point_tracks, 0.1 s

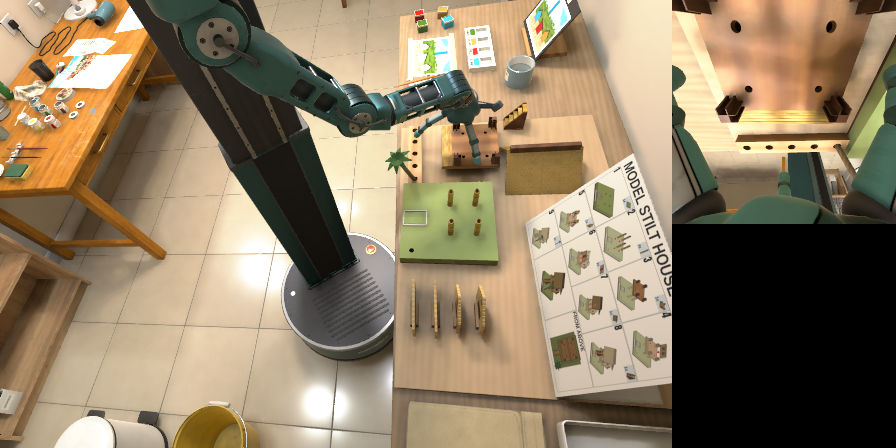R 346 -251 1149, 12 51 85, -61 71 -35, 148, tips 0 -108 135, 95 55 137, -94 54 138. Base. Camera 975, -20 -51 -83
0: (460.5, 104.9, 1.047)
1: (468.3, 118.7, 1.178)
2: (439.3, 155.6, 1.119)
3: (0.000, -0.108, 0.135)
4: (0.095, 0.055, 0.137)
5: (-0.094, 0.054, 0.138)
base: (0.000, 0.000, 0.000)

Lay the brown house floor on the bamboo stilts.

0: (458.8, 112.3, 1.069)
1: (466.7, 125.0, 1.200)
2: (438.2, 161.5, 1.142)
5: (-0.094, 0.055, 0.137)
base: (0.000, 0.000, -0.001)
